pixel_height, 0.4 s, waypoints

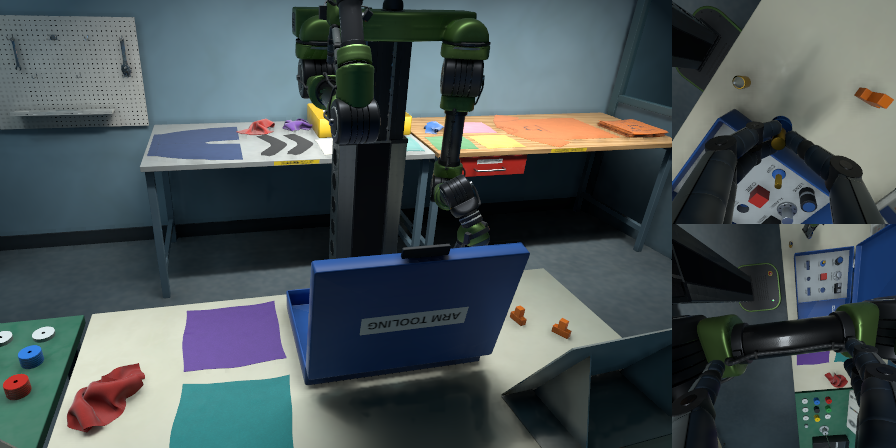R 7 196 1314, 0 100 0, 21 0 -98, 126, tips 0 -75 146, 12 74 147, -12 74 147. L 400 744 1232, 0 100 1, 74 1 -67, 3, tips 0 9 145, 12 -11 146, -12 -12 146. Base. Camera 864, 1 44 90, 100 -3 0

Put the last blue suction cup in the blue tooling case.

R335062668 L420285120501506503497t500492497i500505498m500508497 B500500500
